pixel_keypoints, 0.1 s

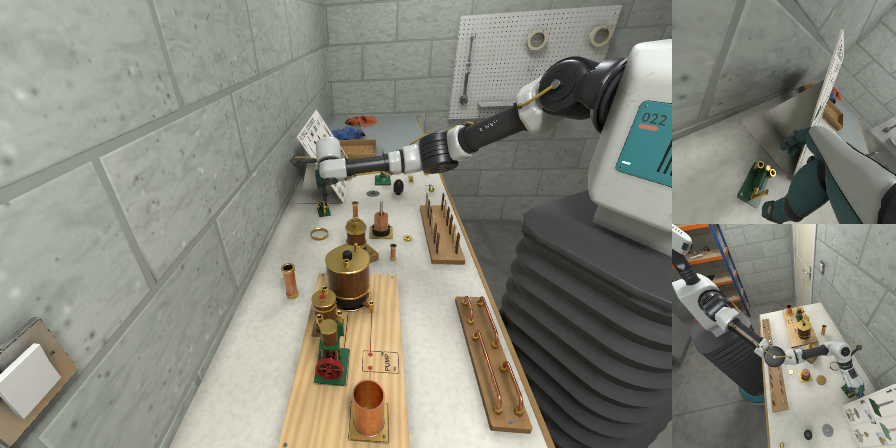R -46 -118 1163, 5 80 60, -17 -59 79, 75, tips 15 2 125, 24 92 126, 7 92 126, -10 40 66, -22 39 59. Base. Camera 592, -6 -85 -52

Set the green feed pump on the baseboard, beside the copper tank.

R484405502488462498484440505t500500500i499501500m500500500r500500500l500500499 B500500500
